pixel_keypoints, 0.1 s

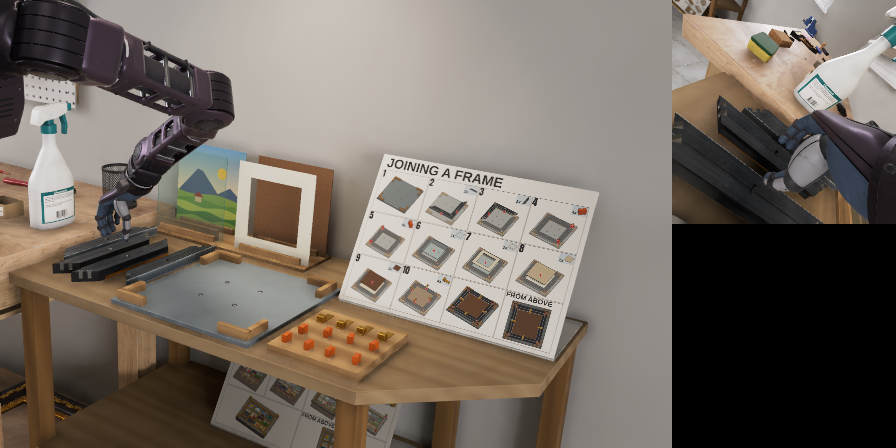R -456 19 1644, -6 95 30, -86 -20 48, 42, tips 12 12 105, 18 66 105, 3 66 105, -10 67 102, -23 69 92. Base. Camera 585, 6 -95 -29

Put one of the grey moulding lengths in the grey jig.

R278428499292517498268507500t501500499i500501500m500500500l500500500 B504504500
